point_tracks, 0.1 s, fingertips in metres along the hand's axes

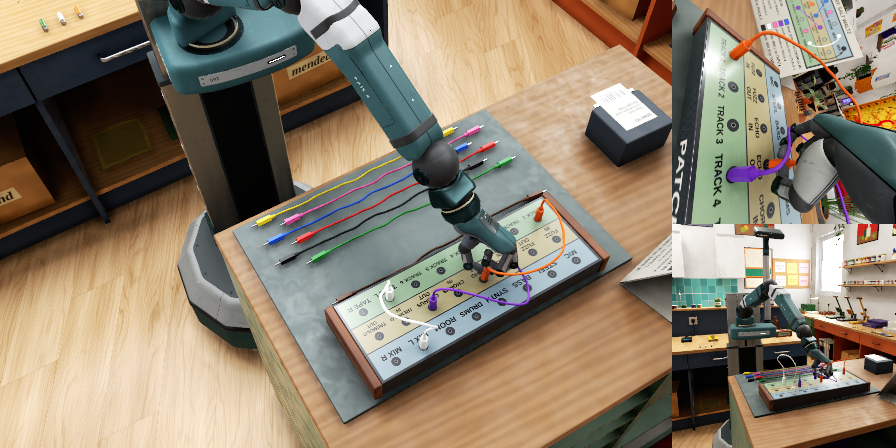R 261 91 1226, -5 81 58, 94 24 -26, 0, tips 15 36 107, 23 56 109, 6 45 62. Base. Camera 1147, -7 -58 -81
0: (496.8, 219.3, 1.156)
1: (478.6, 273.6, 1.228)
2: (490.0, 276.6, 1.223)
3 thumb: (0.015, 0.036, 0.107)
4 index: (0.023, 0.056, 0.109)
5 middle: (0.006, 0.045, 0.062)
base: (0.000, 0.000, 0.000)

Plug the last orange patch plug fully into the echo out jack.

0: (497.3, 216.9, 1.153)
1: (479.1, 271.5, 1.225)
2: (490.4, 274.5, 1.220)
3 thumb: (0.018, 0.039, 0.105)
4 index: (0.019, 0.054, 0.106)
5 middle: (0.006, 0.044, 0.068)
